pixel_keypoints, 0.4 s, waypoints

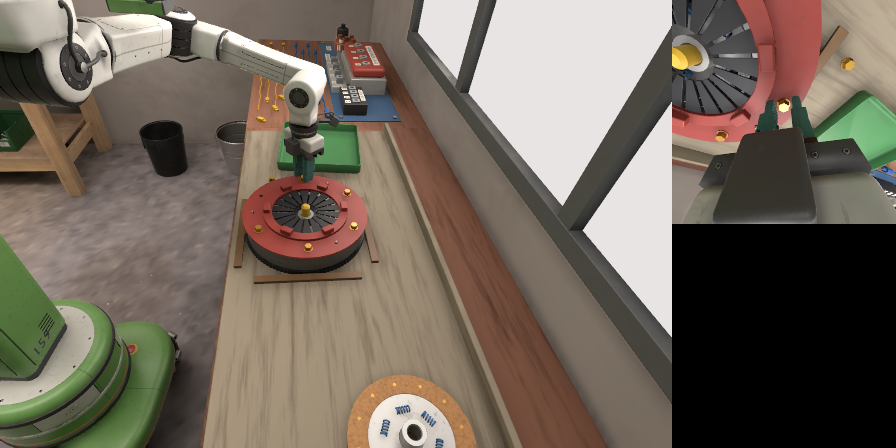R -85 -132 995, -6 73 68, -72 -50 48, 23. Base. Camera 696, 6 -73 -68

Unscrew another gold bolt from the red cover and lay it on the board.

R467363499471431497463418502 B500500500
